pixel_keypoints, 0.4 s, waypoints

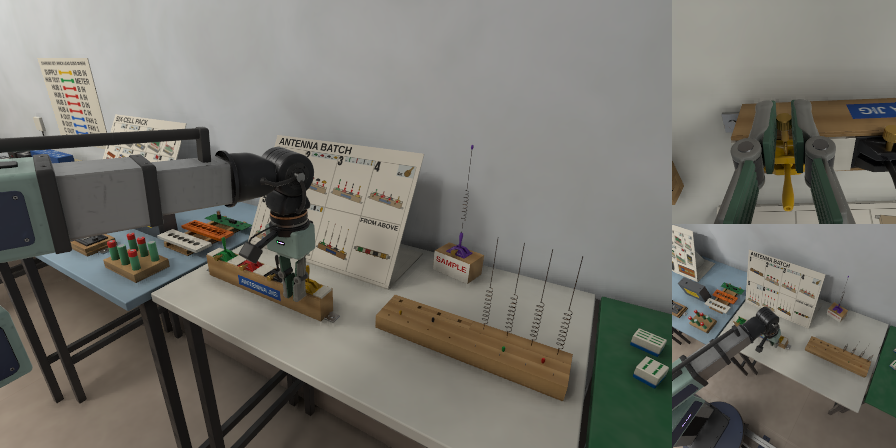R -77 123 726, 2 91 41, -83 -22 52, 10. Base. Camera 476, -2 -91 -41

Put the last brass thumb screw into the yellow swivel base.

R454510501462600504454594497 B500500500
